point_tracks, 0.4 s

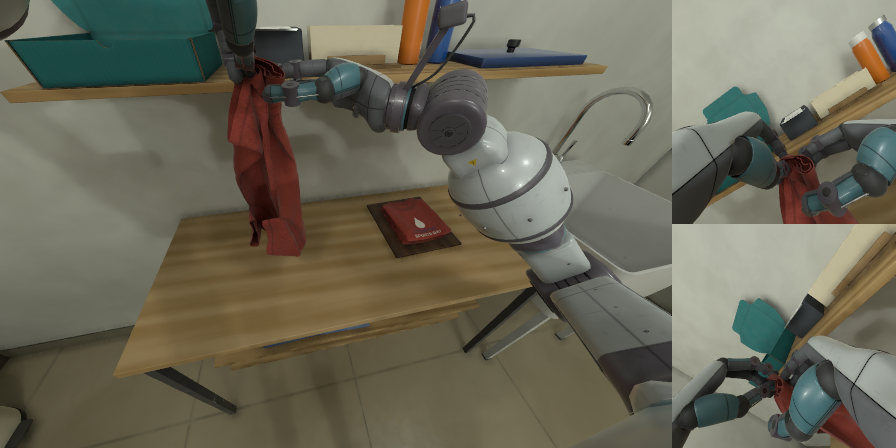R -88 -199 325, -96 19 -20, -27 -66 70, 60, tips 22 18 153, 30 98 154, 6 99 155. L -128 -218 316, -13 29 95, 23 94 -26, 0, tips 23 -65 149, 30 -84 154, 6 -56 151. Base. Camera 593, 0 -73 -68
0: (352.8, 80.8, 0.349)
1: (277.0, 92.8, 0.297)
2: (272.4, 79.9, 0.353)
3: (0.022, 0.018, 0.153)
4: (0.030, 0.098, 0.154)
5: (0.006, 0.099, 0.155)
10: (211.2, -57.2, 0.203)
11: (245.2, 73.9, 0.314)
12: (243.4, 63.1, 0.319)
13: (0.023, -0.065, 0.149)
14: (0.030, -0.084, 0.154)
15: (0.006, -0.056, 0.151)
base: (0.000, 0.000, 0.000)

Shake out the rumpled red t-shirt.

0: (353.2, 80.9, 0.349)
1: (277.4, 92.7, 0.298)
2: (273.0, 80.2, 0.353)
3: (0.022, 0.021, 0.153)
4: (0.030, 0.096, 0.154)
5: (0.006, 0.097, 0.155)
10: (211.6, -57.6, 0.202)
11: (245.5, 73.7, 0.313)
12: (243.7, 63.0, 0.319)
13: (0.025, -0.080, 0.141)
14: (0.030, -0.070, 0.150)
15: (0.007, -0.053, 0.149)
